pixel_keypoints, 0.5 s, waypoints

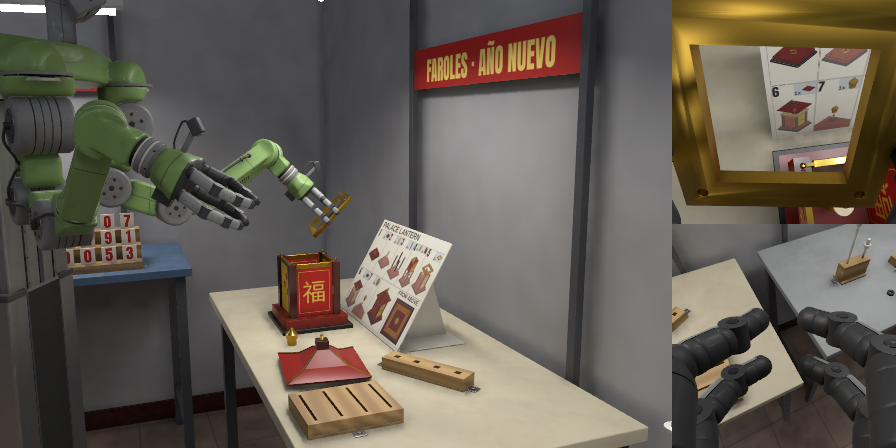R -142 -20 968, 87 50 -1, -11 16 -98, 18, tips 18 -17 147, 18 17 146, -18 17 146, -18 -17 147. L -23 -32 1880, 71 67 23, 17 15 -97, 126, tips 18 83 141, 18 -84 140, -18 -84 140, -18 83 141. Base. Camera 576, -2 -99 -17

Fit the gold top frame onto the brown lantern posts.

R337425491409480494402487489t500500500i500500500m500499500r500500500 L461440495495487496488477496t500466509i500559509m500559509r500443508 B516398643
